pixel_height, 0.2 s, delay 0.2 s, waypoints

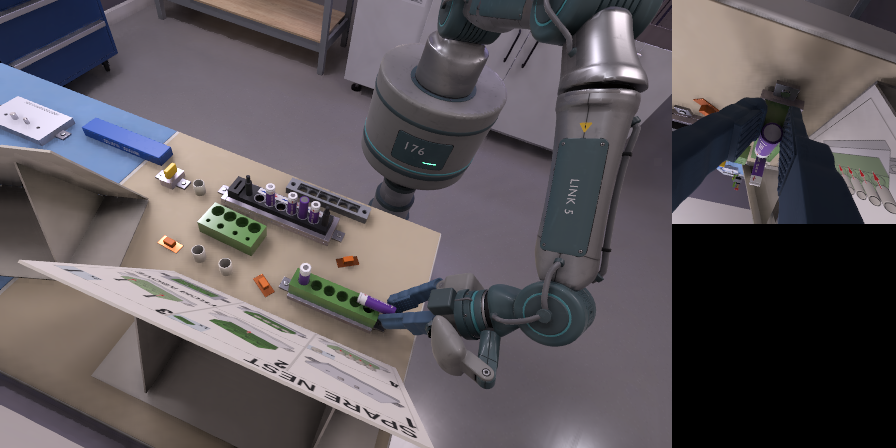R 173 561 242, -60 77 23, -36 0 -93, 17. Base. Camera 605, 11 79 61, 99 -14 0

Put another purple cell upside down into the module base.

R392314060500500500494 B500500500
